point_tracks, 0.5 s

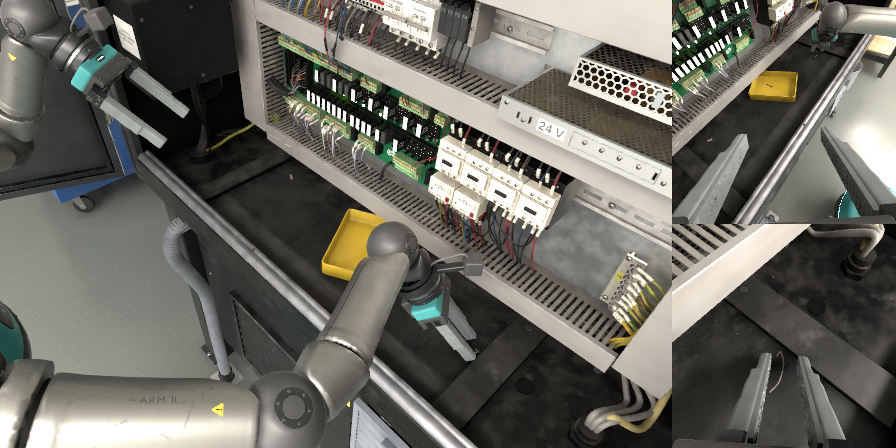R 206 186 771, 57 68 46, -22 67 -71, 28. L -261 -158 773, 73 57 36, -16 66 -73, 80. Camera 686, 2 -73 -69
0: (429.8, 294.9, 0.716)
1: (467.1, 329.3, 0.788)
2: (466.3, 355.0, 0.754)
10: (98.9, 70.0, 0.730)
11: (154.9, 139.8, 0.737)
12: (180.6, 106.9, 0.810)

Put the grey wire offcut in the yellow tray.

0: (430.0, 303.7, 0.727)
1: (466.8, 336.7, 0.799)
2: (466.0, 362.4, 0.765)
10: (99.0, 70.0, 0.730)
11: (154.9, 139.7, 0.737)
12: (180.7, 106.9, 0.810)
